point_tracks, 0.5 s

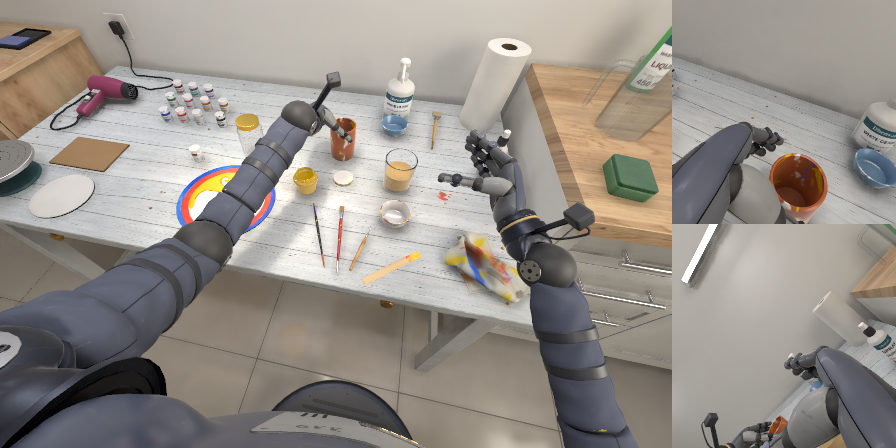R 223 -119 514, -79 -53 30, 61 -71 36, 96, tips 15 -12 123, 21 106 124, 4 106 125, -13 107 122, -28 104 102. L 5 -265 784, 61 16 77, 47 71 -52, 96, tips 15 13 123, 21 -106 124, 4 -106 125, -13 -106 122, -28 -104 102. Camera 578, 0 -59 -81
0: (526.5, 189.5, 0.479)
1: (444.5, 177.2, 0.494)
2: (474.1, 136.6, 0.535)
3: (0.015, -0.012, 0.123)
4: (0.021, 0.106, 0.124)
5: (0.004, 0.106, 0.125)
6: (-0.013, 0.107, 0.122)
7: (-0.028, 0.104, 0.102)
10: (306.3, 104.4, 0.691)
11: (347.3, 137.4, 0.754)
12: (327.0, 114.3, 0.814)
13: (0.015, 0.013, 0.123)
14: (0.021, -0.106, 0.124)
15: (0.004, -0.106, 0.125)
16: (-0.013, -0.106, 0.122)
17: (-0.028, -0.104, 0.102)

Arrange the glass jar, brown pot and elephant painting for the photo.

0: (526.5, 189.5, 0.478)
1: (444.4, 177.1, 0.493)
2: (474.0, 136.4, 0.534)
10: (312.2, 112.5, 0.716)
11: (351.5, 143.8, 0.778)
12: (331.6, 120.9, 0.839)
13: (0.015, 0.010, 0.124)
14: (0.021, -0.104, 0.125)
15: (0.004, -0.103, 0.125)
16: (-0.013, -0.103, 0.122)
17: (-0.028, -0.102, 0.103)
